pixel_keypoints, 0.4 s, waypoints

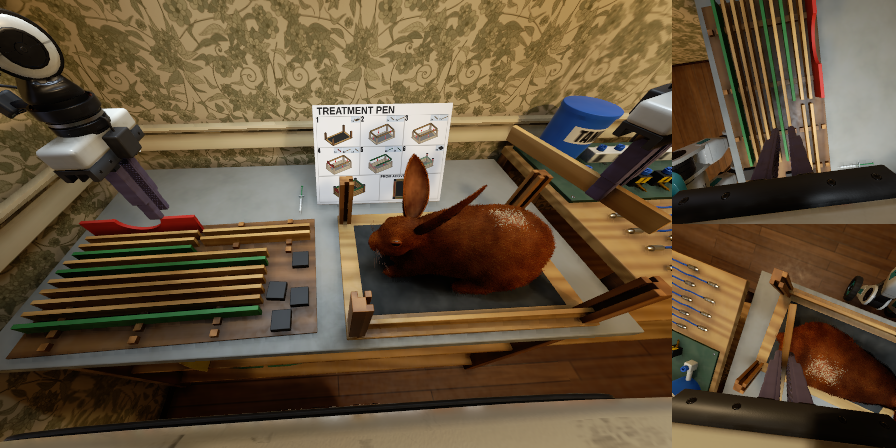R 477 -61 401, 16 60 79, -95 32 -6, 9. L -355 -30 443, 0 65 76, -7 -76 64, 15. Base. Head -3 50. Camera 1344, 0 -64 -76

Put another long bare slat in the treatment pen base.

R844439623790505588778508597 L242462688292511648283529656 B500500500 E500499
